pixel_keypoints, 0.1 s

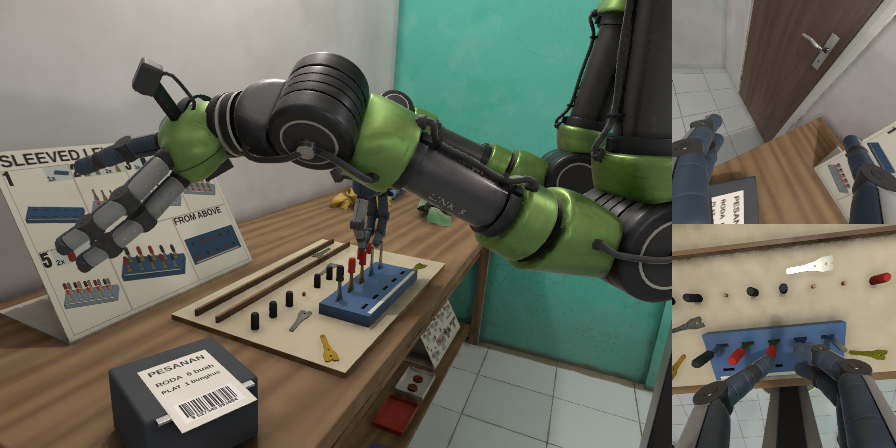R 58 30 860, -5 96 26, 47 -21 86, 20, tips 0 -18 145, 12 19 147, -12 18 147. L -232 -22 431, -86 50 -6, -38 -56 74, 126, tips 0 75 145, 12 -74 147, -12 -74 147. Base. Camera 364, 4 -96 -27

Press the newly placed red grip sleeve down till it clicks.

R534439504525538502535529507t500499501i500500500m500500500 L364370501254411501250534501i500500500 B500500500
